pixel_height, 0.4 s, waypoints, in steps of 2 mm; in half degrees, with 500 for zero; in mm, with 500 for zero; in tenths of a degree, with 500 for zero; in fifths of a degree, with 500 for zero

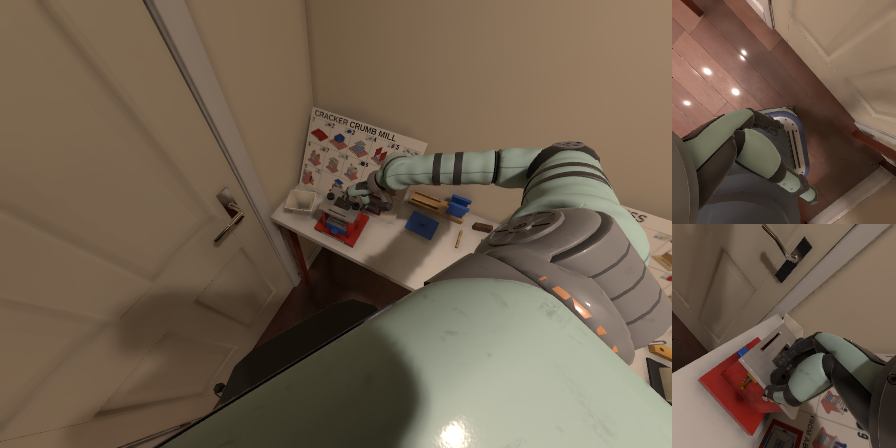R 62 569 429, 2 100 0, -93 2 38, 28, tips 13 19 104, 18 60 105, 3 60 105. L -262 945 -20, 34 51 79, 25 -86 44, 81, tips 13 10 103, 18 -89 104, 3 -90 105. Base. Head -29 57. Camera 1563, 0 84 54, 100 0 0

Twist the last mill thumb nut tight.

R355205498499417501501t500500500i500501500m500500500 L260373309t500500500 B500500500
